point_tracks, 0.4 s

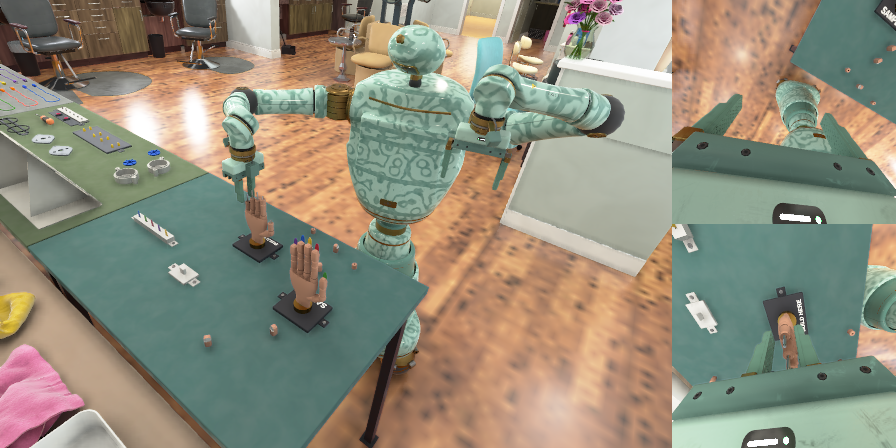R -259 -83 1079, -8 81 58, 59 -43 68, 29. L 318 -110 894, -7 81 58, -93 -27 27, 110. Base. Camera 749, 7 -81 -58
0: (242.1, 156.1, 1.010)
1: (238.4, 197.5, 1.063)
2: (251.3, 191.1, 1.096)
10: (483.4, 128.7, 0.825)
11: (441.2, 170.6, 0.912)
12: (496.8, 183.5, 0.877)
base: (0.000, 0.000, 0.000)

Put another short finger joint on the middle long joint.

0: (232.4, 152.1, 1.105)
1: (228.9, 190.6, 1.157)
2: (241.9, 184.5, 1.192)
10: (483.0, 128.4, 0.825)
11: (440.8, 170.4, 0.912)
12: (496.5, 183.2, 0.877)
